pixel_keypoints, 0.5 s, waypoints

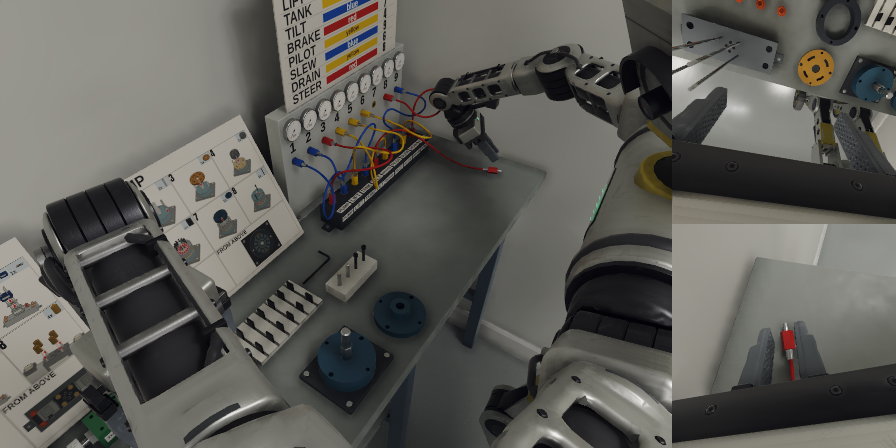R 406 -183 1189, 69 62 37, -21 66 -72, 22. L -151 160 457, 4 74 67, 57 -57 60, 110. Base. Camera 735, -4 -74 -67

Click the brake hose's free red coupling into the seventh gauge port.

R629363524652407526652420527 L310626500 B500500500
